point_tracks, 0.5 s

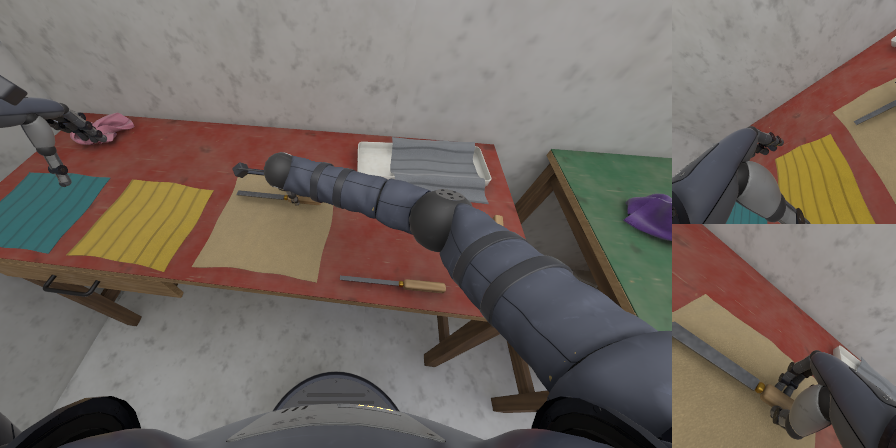R -107 -76 757, 0 58 81, 13 -81 58, 17, tips 15 30 124, 23 62 125, 6 62 125, -10 42 56, -22 42 51. L -463 -123 492, 0 58 81, 2 81 -58, 96, tips 15 12 123, 21 -106 124, 4 -106 125, -13 -107 122, -28 -104 102. Base. Head 0 54. Camera 1407, 0 -58 -81
0: (291.0, 162.9, 0.659)
1: (295.4, 200.6, 0.746)
2: (298.2, 190.8, 0.767)
3: (0.015, 0.030, 0.124)
4: (0.023, 0.062, 0.125)
5: (0.006, 0.062, 0.125)
6: (-0.010, 0.042, 0.056)
7: (-0.022, 0.042, 0.051)
10: (17.6, 90.7, 0.395)
11: (62.5, 178.2, 0.458)
12: (96.4, 135.6, 0.526)
13: (0.015, 0.012, 0.123)
14: (0.021, -0.106, 0.124)
15: (0.004, -0.106, 0.125)
16: (-0.013, -0.107, 0.122)
17: (-0.028, -0.104, 0.102)
base: (0.000, 0.000, 0.000)
head: (0.001, 0.948)

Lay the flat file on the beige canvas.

0: (291.6, 167.7, 0.671)
1: (296.4, 202.2, 0.762)
2: (298.0, 196.4, 0.775)
3: (0.017, 0.050, 0.117)
4: (0.022, 0.050, 0.121)
5: (0.006, 0.051, 0.120)
6: (-0.011, 0.042, 0.056)
10: (17.5, 90.7, 0.395)
11: (62.5, 178.2, 0.458)
12: (96.4, 135.6, 0.526)
base: (0.000, 0.000, 0.001)
head: (-0.001, 0.948)
